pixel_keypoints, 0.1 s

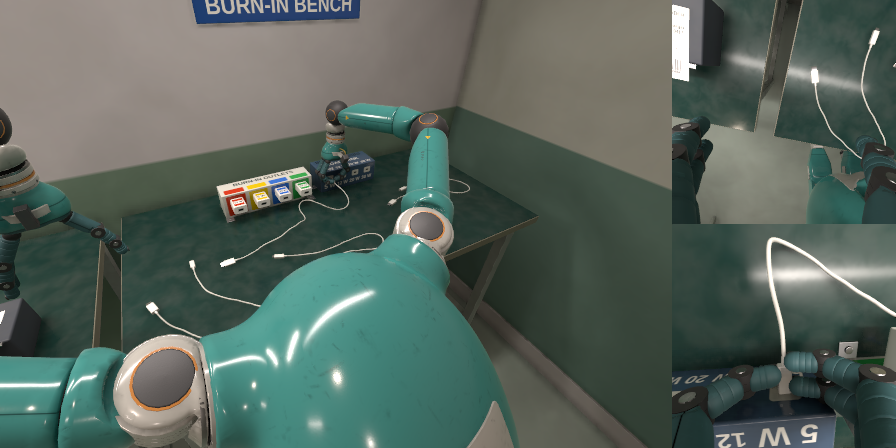R -12 -144 1082, -7 81 58, -87 24 -43, 3, tips 0 -11 129, 12 8 130, -12 11 131. L -436 67 512, -1 79 61, 79 -37 49, 126, tips 0 75 145, 12 -74 147, -12 -74 147. Base. Camera 600, 2 -79 -62

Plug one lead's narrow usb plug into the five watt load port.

R498387502497435500494437504t500514489i500490494m500488493 L191469502 B500500500
